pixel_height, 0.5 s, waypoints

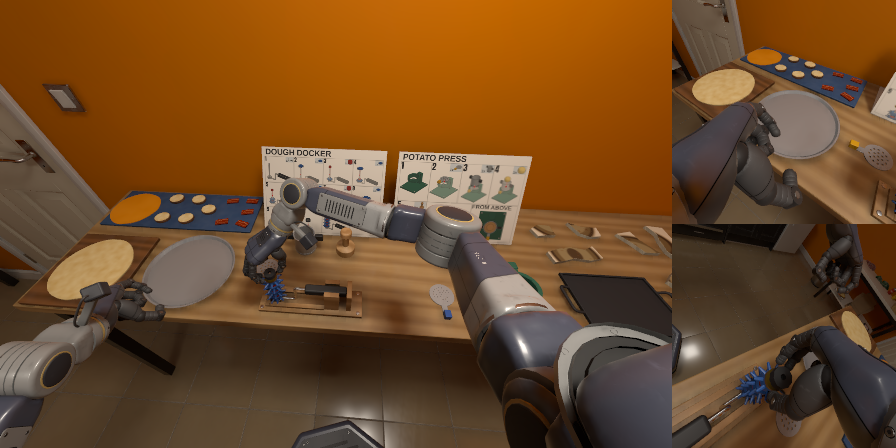R -168 552 361, 0 100 0, -89 0 -47, 35, tips 15 21 124, 24 72 125, 7 72 125, -9 40 66, -21 39 59. L -397 525 275, 40 79 46, 75 1 -67, 29, tips 16 -16 107, 16 -77 107, 6 -44 74, -10 -40 66, -22 -39 60. Base. Head -12 46. Camera 695, 0 72 70, 100 0 0

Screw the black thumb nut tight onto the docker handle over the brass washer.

R268272144500443501501t500500500m500499500r500500500l500500500 L157298170500500500499t500500500i500500500m500500499r500500500l500500500 B500500500
